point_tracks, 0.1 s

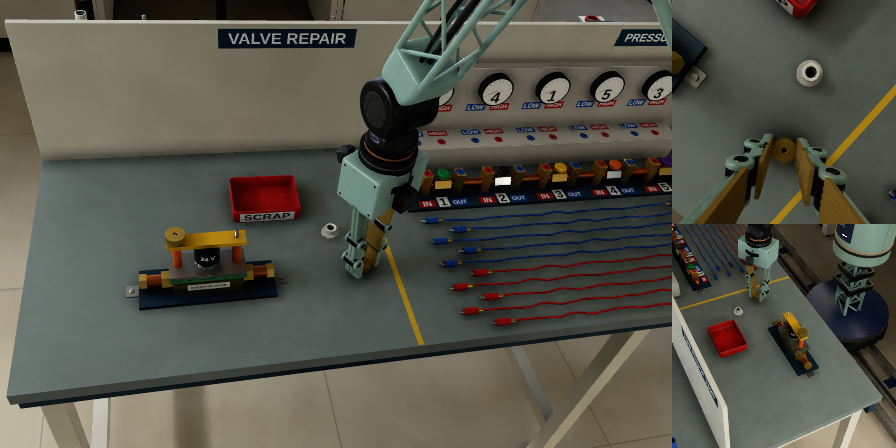R 49 63 1137, -12 69 71, 71 -44 55, 31. Camera 876, 12 -69 -71
0: (373.2, 210.5, 1.052)
1: (352.7, 264.3, 1.123)
2: (371.8, 251.1, 1.151)

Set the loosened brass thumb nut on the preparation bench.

0: (373.0, 211.8, 1.054)
1: (357.4, 260.7, 1.134)
2: (367.0, 256.7, 1.144)
